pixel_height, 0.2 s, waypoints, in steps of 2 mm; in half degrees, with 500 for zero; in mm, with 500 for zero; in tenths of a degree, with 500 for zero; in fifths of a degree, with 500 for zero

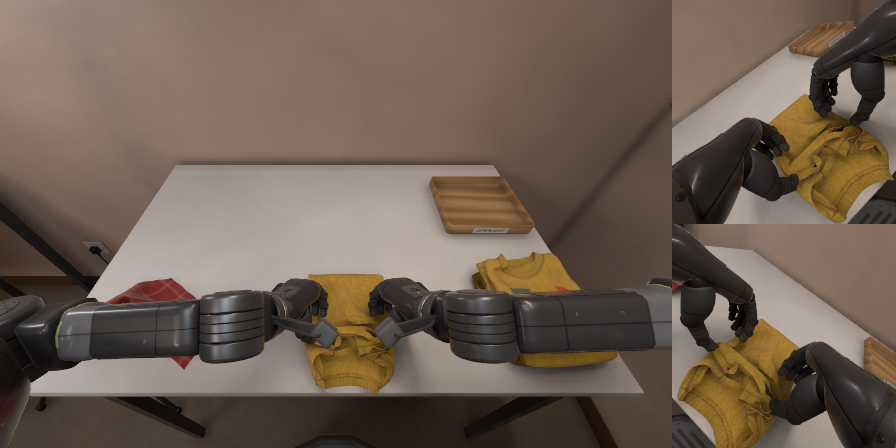R 83 500 232, -20 98 -5, -26 0 96, 35, tips 15 21 125, 21 72 126, 4 72 125, -13 72 122, -28 75 109. L -37 500 230, 20 98 -6, -26 0 -97, 36, tips 15 -22 124, 21 -72 125, 4 -72 125, -13 -72 121, -28 -74 109. Base. Head 0 42. Camera 1348, 0 72 69, 100 0 0

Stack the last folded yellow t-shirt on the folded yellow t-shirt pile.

R381315430490500497499t500499500i500500500m500500500r500500500l500500500 L314316430491500503499t500500500i500500500m500500500r500501500l500500500 B500500500 E499500
